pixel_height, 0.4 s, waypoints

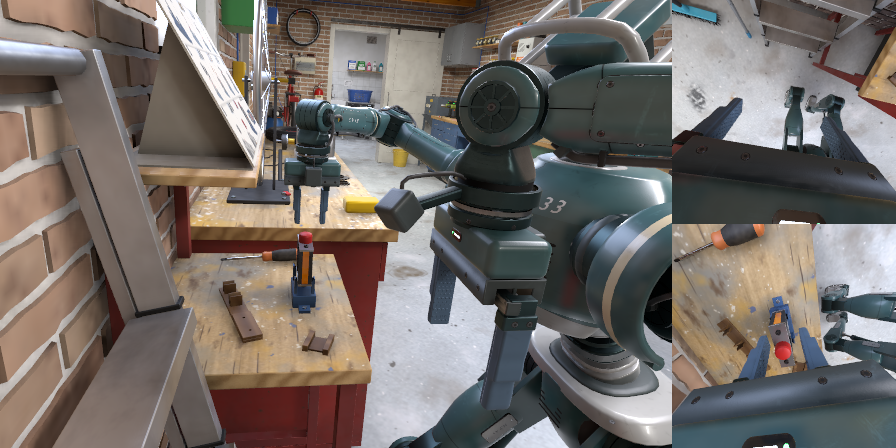R -37 274 852, 0 100 0, 99 0 13, 42. L 129 217 327, 0 100 0, -14 0 99, 110. Base. Camera 444, 2 32 95, 100 -6 0

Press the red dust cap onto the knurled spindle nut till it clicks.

R338207187 L463345227 B500500500
